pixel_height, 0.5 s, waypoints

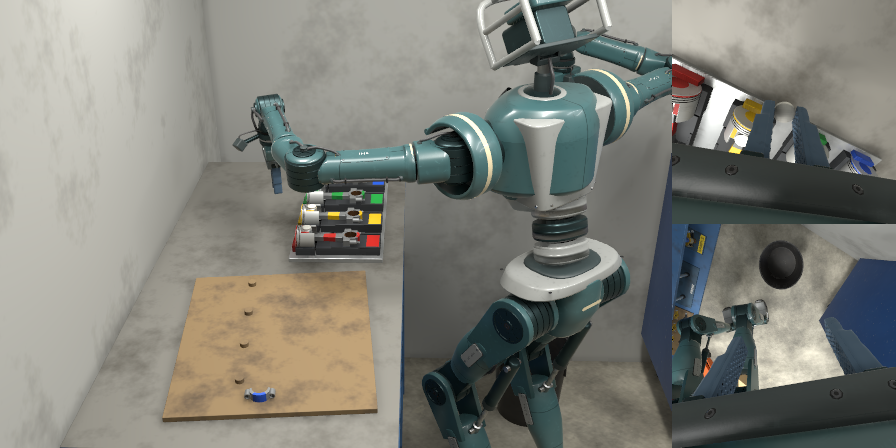R 567 842 2119, 0 100 1, 82 -1 57, 80. L -185 912 1863, 2 100 -1, -19 1 98, 20. Base. Camera 1025, -2 48 88, 100 4 0

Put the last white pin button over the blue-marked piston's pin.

R556111183 L312159110500529499480 B500500500
